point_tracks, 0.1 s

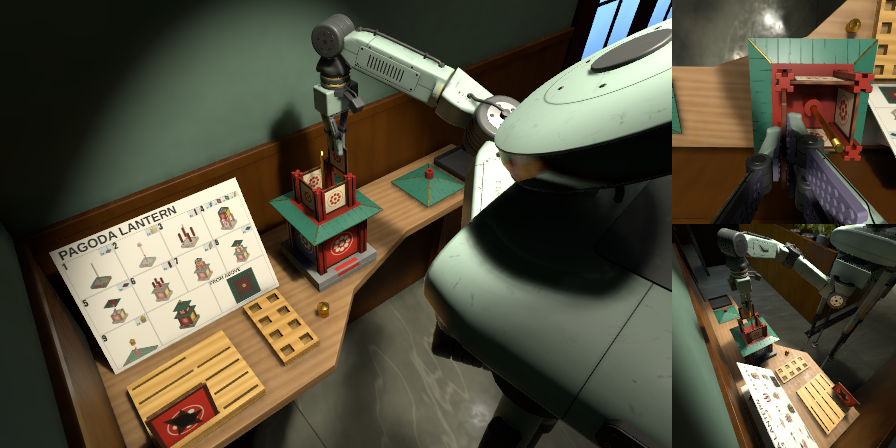R 4 -184 1048, 4 75 66, -80 41 -43, 3. Base. Camera 889, -4 -75 -66
0: (335.0, 95.3, 0.970)
1: (340.8, 142.1, 1.053)
2: (333.0, 145.4, 1.043)
base: (0.000, 0.000, 0.000)

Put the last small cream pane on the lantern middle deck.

0: (334.9, 96.7, 0.972)
1: (340.3, 143.5, 1.055)
2: (333.4, 146.5, 1.046)
